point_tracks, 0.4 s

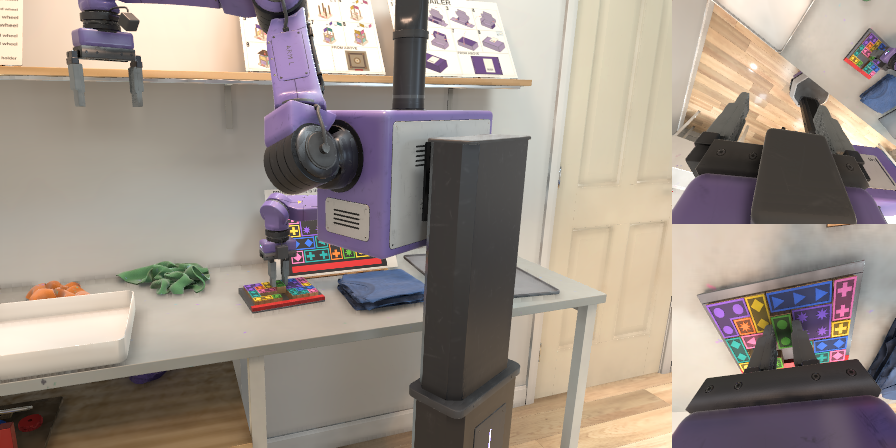R -164 163 1386, 0 97 23, 91 -9 40, 24. L -429 -234 919, 0 97 23, 72 -16 67, 94. Base. Camera 526, 0 -97 -23
0: (276.8, 239.4, 1.358)
1: (270.3, 280.9, 1.377)
2: (285.2, 278.8, 1.395)
10: (101.7, 32.0, 0.891)
11: (138.5, 99.8, 0.957)
12: (76.1, 99.0, 0.880)
base: (0.000, 0.000, 0.000)

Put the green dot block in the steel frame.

0: (276.9, 241.0, 1.360)
1: (271.3, 282.3, 1.380)
2: (284.2, 280.4, 1.396)
10: (101.9, 32.0, 0.891)
11: (138.7, 99.7, 0.957)
12: (76.2, 98.9, 0.880)
